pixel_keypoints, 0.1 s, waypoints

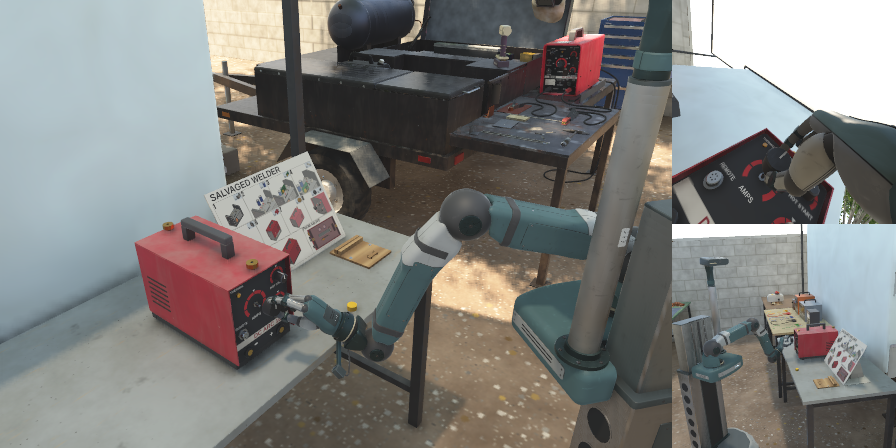R -129 177 1104, -95 -9 28, -15 -69 -71, 21, tips 15 21 124, 15 69 125, 6 45 63. Base. Camera 816, -2 -89 -46

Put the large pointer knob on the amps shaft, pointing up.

R489637502437631497435620506t502518495i503483496m500500501
